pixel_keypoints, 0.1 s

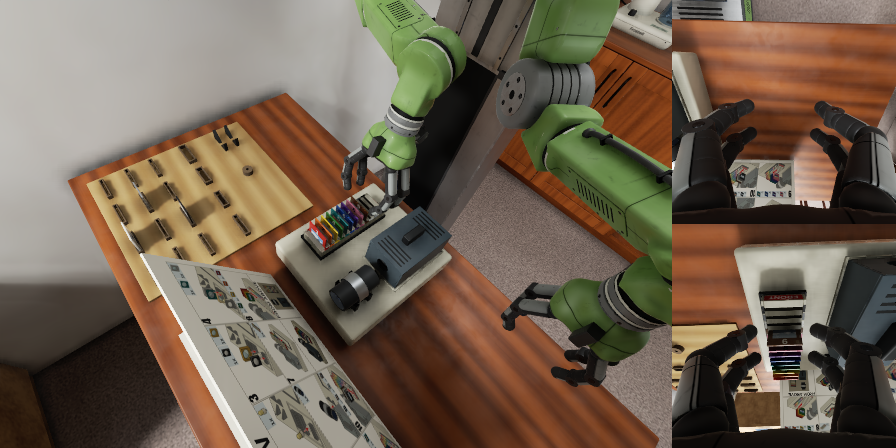R 61 -58 642, -30 67 68, 62 67 -40, 58, tips 19 -37 147, 18 37 147, -18 37 147, -18 -37 146. L 301 169 484, -8 54 84, 62 68 -38, 67, tips 18 41 146, 18 -41 146, -18 -41 146, -18 41 146. Base. Camera 623, 8 -54 -83

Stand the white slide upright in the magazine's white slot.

R544367472505427478534469473t500500500i500500500m500500500r500499500 L765632500730709498677633502t500500500i500499500m500499500r500500500 B500500500
